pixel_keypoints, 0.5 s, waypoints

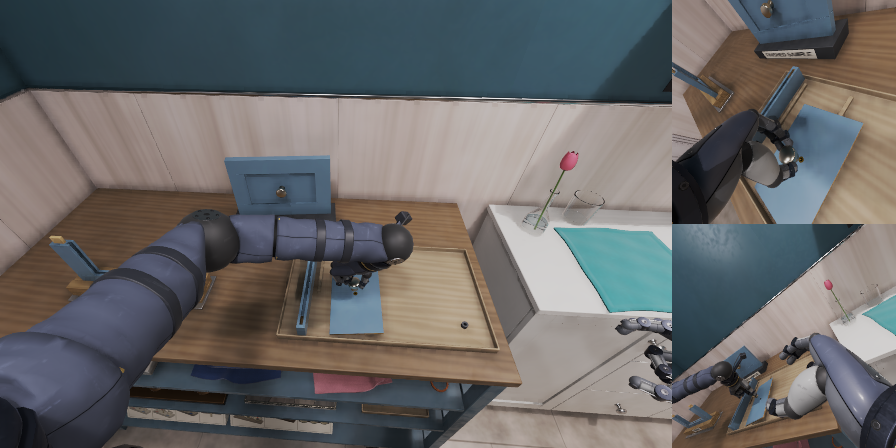R 410 178 403, -89 -13 43, 38 -72 58, 62, tips 15 8 124, 24 85 125, 7 85 125, -10 40 66, -21 39 60. L 43 139 723, 11 73 68, 85 29 -45, 22, tips 15 -26 124, 24 -62 125, 7 -64 125, -10 -43 56, -22 -41 51. Base. Head 16 43. Camera 666, 0 -73 -68

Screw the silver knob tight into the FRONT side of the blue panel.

R895739500804742497791649503t500500500i500500500m500500500r500500500l499500500 L513536505522588508512581499t501483496i498509497m500506497r500500500l500500500 B500500500
